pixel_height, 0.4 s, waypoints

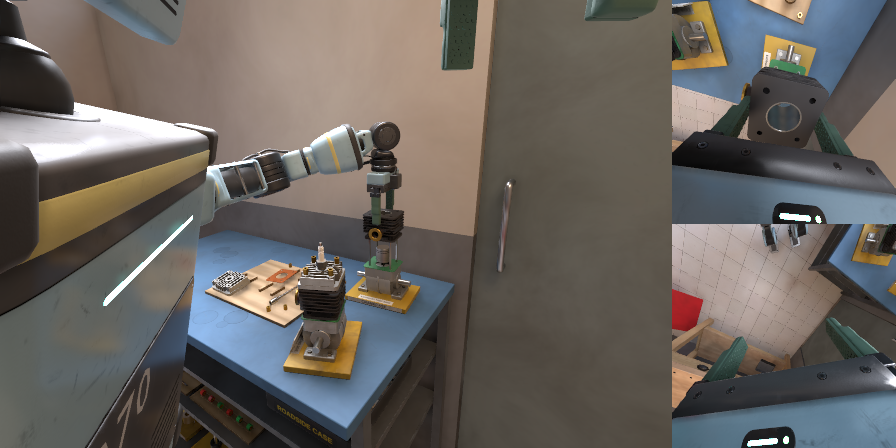R 96 -44 196, 0 100 0, -14 0 99, 110. L 118 244 855, 0 100 0, 49 0 87, 84. Base. Camera 489, -1 30 96, 100 4 0

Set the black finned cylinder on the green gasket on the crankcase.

R513025533 L382229201500500500490 B500500500
